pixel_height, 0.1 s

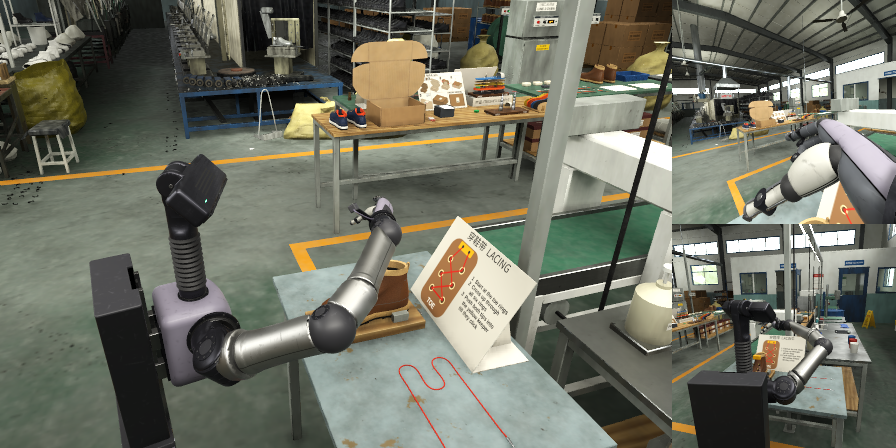R 74 551 1200, -52 44 73, 63 -39 68, 60, tips 13 -11 103, 13 87 104, 5 36 63, -9 33 56. Base. Camera 968, 0 44 90, 100 1 0

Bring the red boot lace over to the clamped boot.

R373241332457505503501t500500500i500502500m500501499r500500500 B500500500
